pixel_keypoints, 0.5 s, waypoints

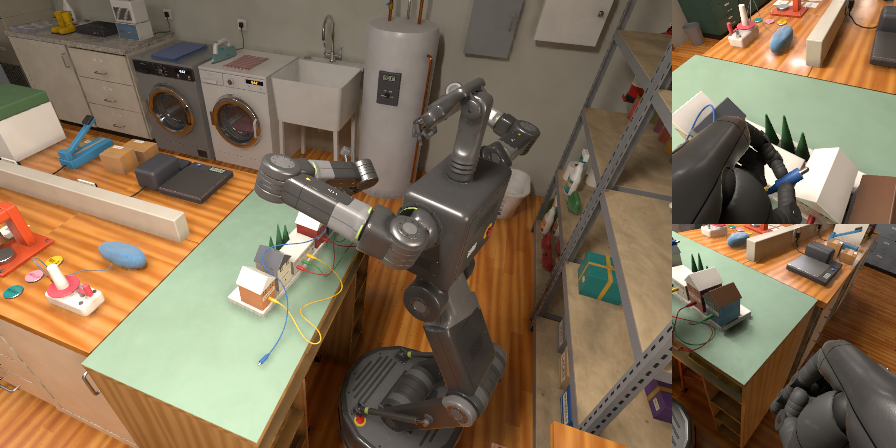R 336 -318 1569, -8 96 25, -99 -11 11, 0, tips 21 44 80, 18 48 125, 6 44 74, -10 40 66, -23 39 60. L -44 -60 1318, -11 36 93, 94 -26 22, 0, tips 19 -36 106, 19 -55 108, 7 -45 62, -10 -43 56, -22 -42 51. Base. Camera 1865, 2 -78 -63

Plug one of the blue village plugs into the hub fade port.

R588331500586379500581378500t500500500i500500500m500500501r500499501l500500500 L508488557493518532489521524t503479487i505520485m500500500r500501500l500500500 B500500500
